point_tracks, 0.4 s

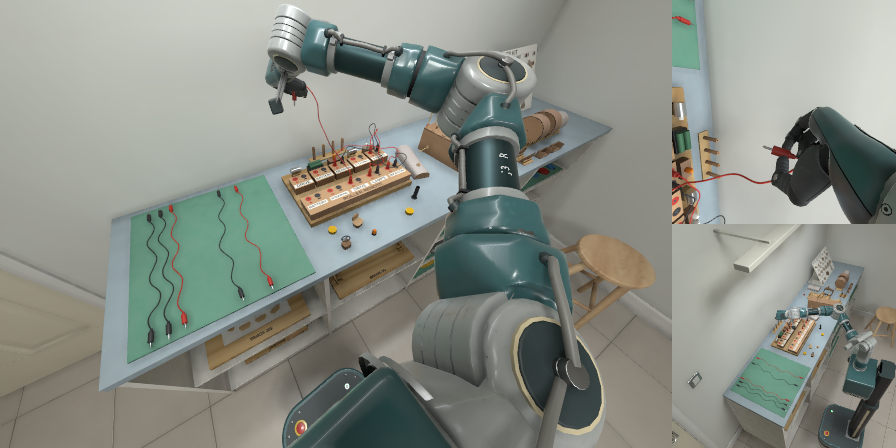R -104 -348 599, 35 -7 94, -88 -37 30, 1, tips 18 35 105, 19 56 107, 7 45 63, -10 43 56, -22 42 51. Base. Head -36 52. Camera 1396, 0 -62 -79
0: (267.8, 66.3, 0.486)
1: (299.1, 93.5, 0.596)
2: (292.7, 92.0, 0.602)
3: (0.018, 0.035, 0.105)
4: (0.019, 0.056, 0.107)
5: (0.007, 0.045, 0.063)
6: (-0.010, 0.043, 0.056)
7: (-0.022, 0.042, 0.051)
base: (0.000, 0.000, 0.000)
head: (-0.621, 0.900)

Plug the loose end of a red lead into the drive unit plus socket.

0: (262.9, 116.3, 0.565)
1: (292.4, 127.5, 0.671)
2: (286.7, 125.9, 0.677)
3: (0.018, 0.038, 0.104)
4: (0.020, 0.051, 0.105)
5: (0.007, 0.045, 0.064)
head: (-0.622, 0.902)
